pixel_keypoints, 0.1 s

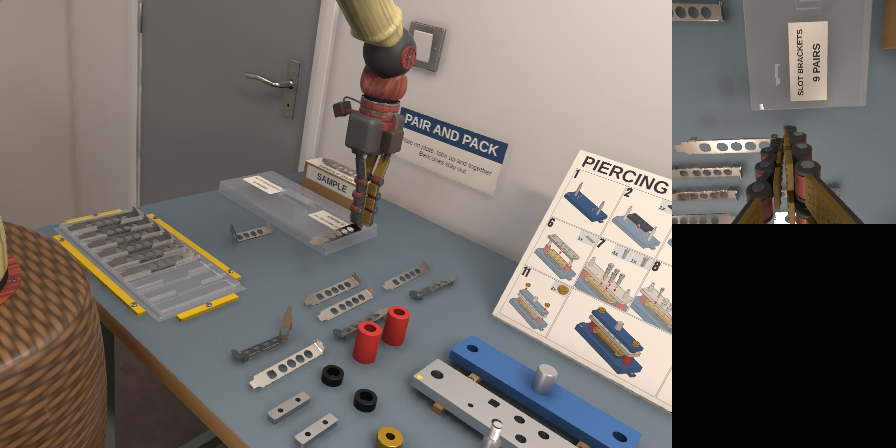R 42 -18 1002, -15 89 42, 67 -22 71, 0. Base. Camera 485, 16 -89 -42

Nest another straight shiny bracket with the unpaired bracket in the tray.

R504384478489485480496483477 B500500500
